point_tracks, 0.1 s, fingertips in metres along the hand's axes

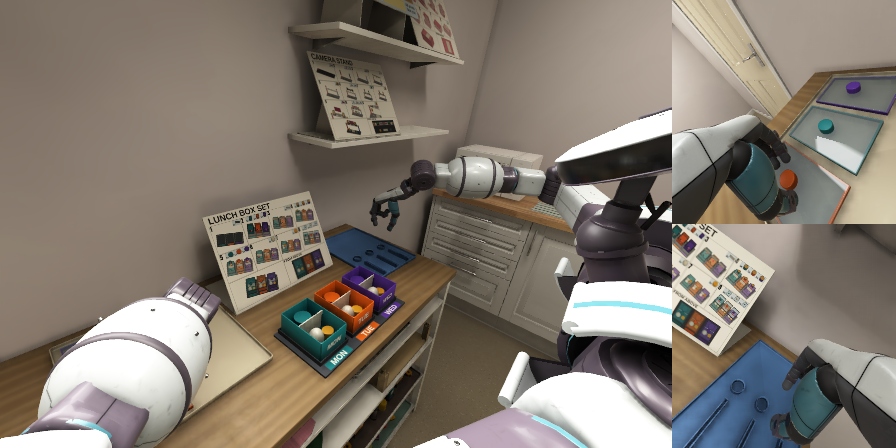R 185 0 1189, -7 91 41, -77 -31 56, 26, tips 21 26 153, 22 90 155, 8 54 93. L -386 351 586, -6 91 41, 92 -11 38, 44, tips 22 -26 153, 34 -90 155, 9 -90 154. Base. Camera 628, 7 -91 -41
0: (385.9, 194.4, 1.140)
1: (386.6, 224.9, 1.176)
2: (376.7, 221.3, 1.202)
3 thumb: (0.021, 0.026, 0.153)
4 index: (0.022, 0.090, 0.155)
5 middle: (0.008, 0.054, 0.093)
10: (123.7, 358.2, 0.537)
11: (156.0, 397.5, 0.598)
12: (118.0, 408.3, 0.574)
13 thumb: (0.022, -0.026, 0.153)
14 index: (0.034, -0.090, 0.155)
15 middle: (0.009, -0.090, 0.154)
base: (0.000, 0.000, 0.000)

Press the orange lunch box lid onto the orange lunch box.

0: (385.9, 194.3, 1.140)
1: (386.6, 224.9, 1.176)
2: (376.8, 221.3, 1.201)
5 middle: (0.009, 0.054, 0.092)
10: (124.7, 360.9, 0.540)
11: (156.9, 399.7, 0.601)
12: (118.7, 410.5, 0.577)
14 index: (0.034, -0.090, 0.154)
